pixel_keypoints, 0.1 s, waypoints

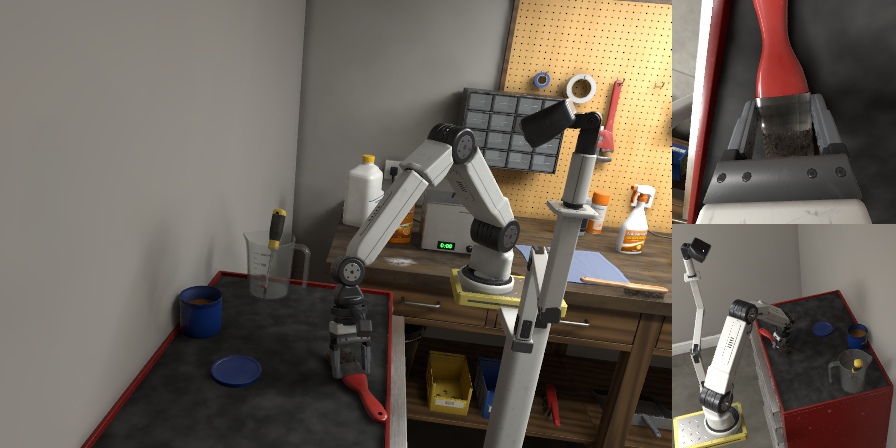R 29 279 1055, 4 100 0, -93 3 -37, 50. Camera 617, 8 -94 -32

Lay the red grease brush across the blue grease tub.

R509596490527687490497693493
